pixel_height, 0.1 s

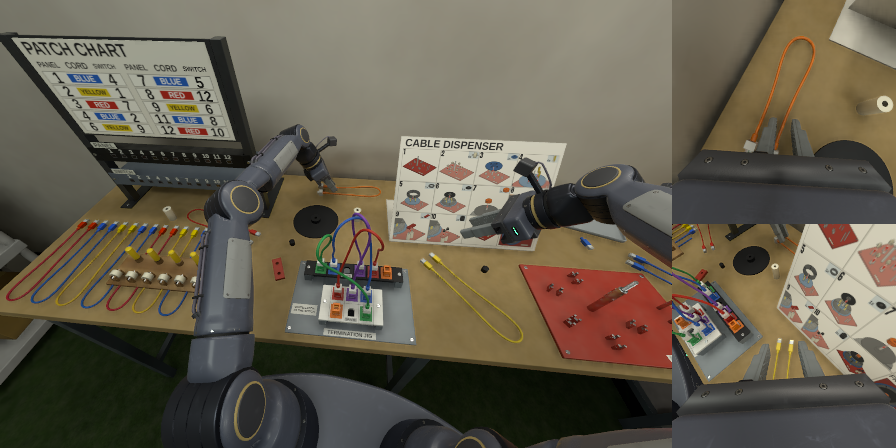R 306 416 377, -47 78 42, 68 1 73, 40. L -12 553 697, 48 87 13, 26 0 -97, 20. Base. Camera 594, 0 73 68, 100 0 0

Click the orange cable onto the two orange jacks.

R471226178 L331187033500499500500 B500500500
